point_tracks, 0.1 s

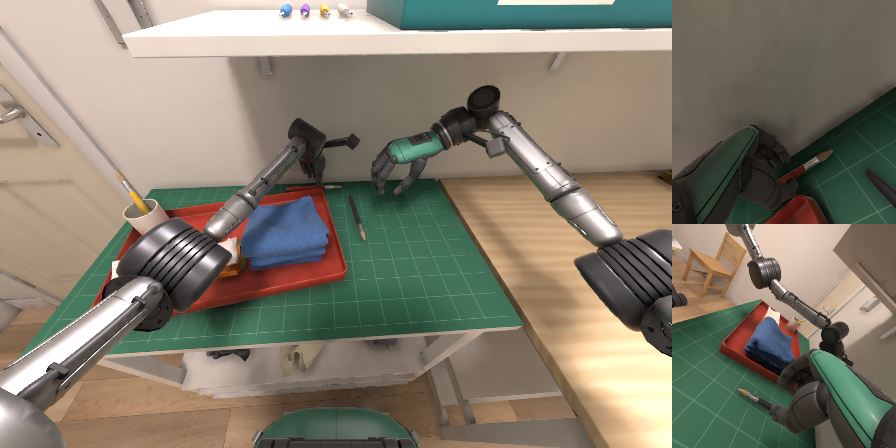R 122 -80 512, -26 67 70, -96 -10 -26, 25, tips 15 26 124, 21 67 126, 4 67 125, -13 67 121, -28 70 109. L -53 -139 690, 0 64 77, 7 76 -64, 24, tips 15 -27 124, 21 -66 126, 4 -66 125, -13 -67 122, -27 -69 109. Base. Head 0 36. Camera 456, 0 -68 -73
0: (415.0, 139.1, 0.428)
1: (397.3, 189.2, 0.518)
2: (379.4, 186.4, 0.506)
3: (0.015, 0.026, 0.124)
4: (0.021, 0.067, 0.126)
5: (0.004, 0.067, 0.125)
6: (-0.013, 0.067, 0.121)
7: (-0.028, 0.070, 0.109)
10: (315.0, 142.1, 0.598)
11: (317.9, 182.5, 0.676)
12: (317.5, 173.4, 0.704)
13: (0.015, -0.027, 0.124)
14: (0.021, -0.066, 0.126)
15: (0.004, -0.066, 0.125)
16: (-0.013, -0.067, 0.122)
17: (-0.027, -0.069, 0.109)
base: (0.000, 0.000, 0.000)
head: (0.001, 0.628)

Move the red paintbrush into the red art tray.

0: (414.9, 139.1, 0.428)
1: (397.2, 189.2, 0.518)
2: (379.3, 186.5, 0.506)
5: (0.004, 0.068, 0.125)
10: (314.7, 142.9, 0.602)
11: (317.6, 182.8, 0.680)
12: (317.3, 174.5, 0.707)
13: (0.015, -0.030, 0.123)
14: (0.021, -0.063, 0.125)
15: (0.004, -0.065, 0.125)
16: (-0.013, -0.066, 0.122)
